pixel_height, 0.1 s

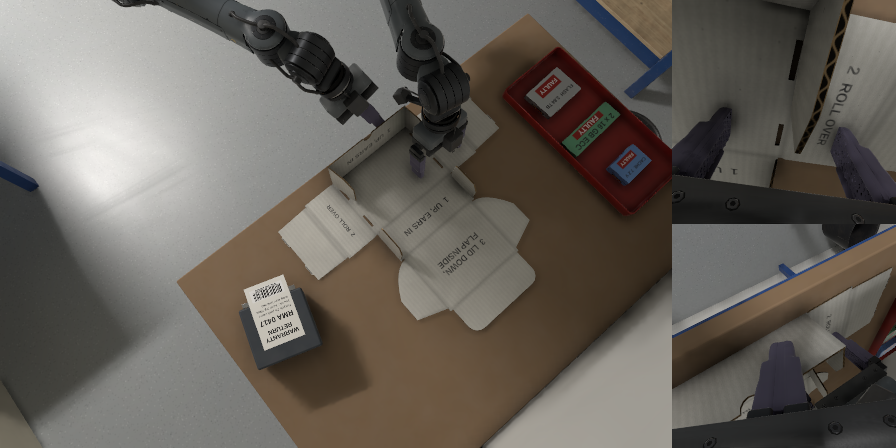R 86 880 429, 61 77 -17, 69 -42 58, 0. L 212 921 371, 14 98 -17, 77 0 64, 94. Base. Camera 939, 0 97 24, 100 0 0

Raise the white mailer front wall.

R379123064500500500500 L433154005494500492501 B500500500
